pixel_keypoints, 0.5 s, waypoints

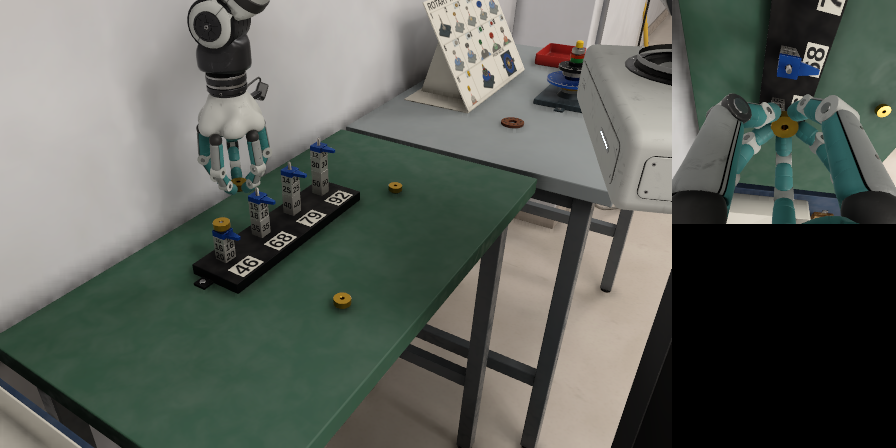R -158 -70 974, 2 85 52, 23 51 -83, 22, tips 0 -19 146, 19 -6 146, 12 15 146, -11 14 147, -17 -5 146. Base. Camera 599, -2 -85 -53

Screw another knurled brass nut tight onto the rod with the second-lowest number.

R412319539413417527424424548t500514493i480505488m487484488r514483487l520507487 B500500500
